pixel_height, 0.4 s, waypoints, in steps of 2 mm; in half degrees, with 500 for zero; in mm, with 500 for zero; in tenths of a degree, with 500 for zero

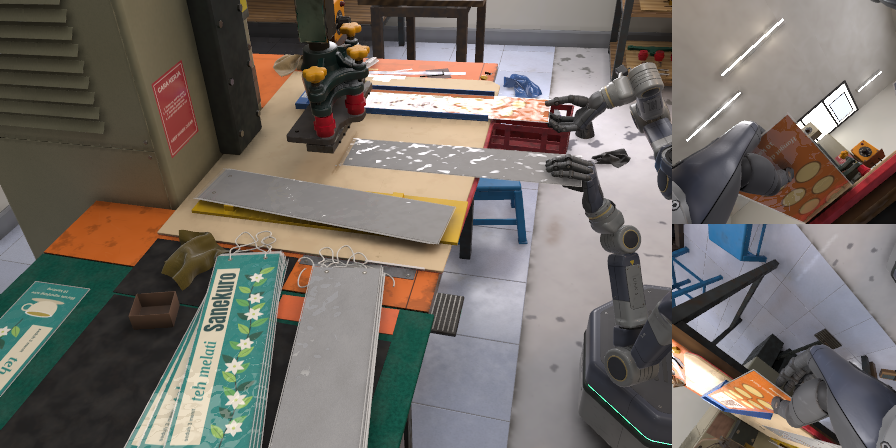R 493 814 1544, -97 -10 23, -9 99 5, 13, tips 15 33 124, 21 61 125, 4 61 125, -12 63 121, -28 63 109. L 426 820 1273, -91 -23 34, -27 96 -6, 0, tips 15 -41 124, 21 -53 126, 4 -52 124, -13 -50 122, -28 -50 109. Base. Camera 1580, -5 59 80, 100 9 0

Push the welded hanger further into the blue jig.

R567106386497491500501t500500500i500500500m500500500r500500500l500500500 L550165380500500500501t499487495i499509496m500502499r500501500l500501500 B500500500
